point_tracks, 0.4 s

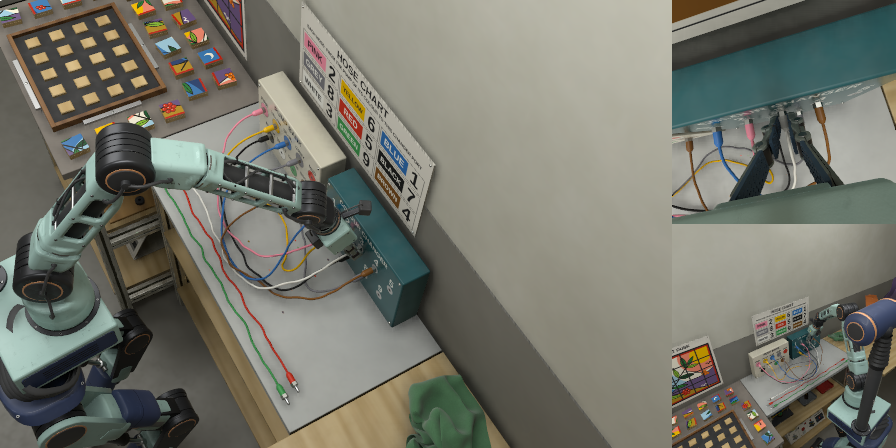R 35 54 1658, 30 33 89, 52 73 -45, 14. Base. Camera 1543, 6 -56 -83
0: (334.1, 229.9, 1.550)
1: (346.7, 241.8, 1.665)
2: (355.0, 253.6, 1.650)
base: (0.000, 0.000, 0.000)

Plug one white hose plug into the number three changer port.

0: (333.6, 229.9, 1.550)
1: (344.0, 239.5, 1.668)
2: (356.0, 256.5, 1.646)
